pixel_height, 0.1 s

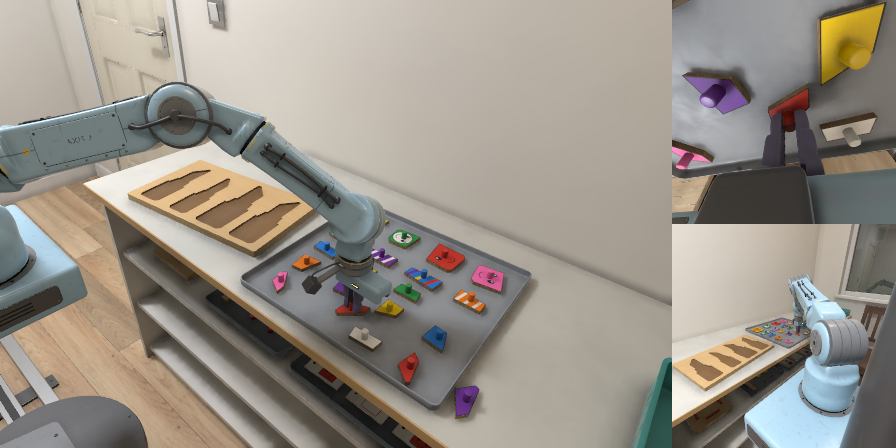R 52 609 647, 0 100 -1, 73 0 -68, 11. Base. Camera 637, 2 55 83, 100 -4 0

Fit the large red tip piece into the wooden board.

R350299034500500500489
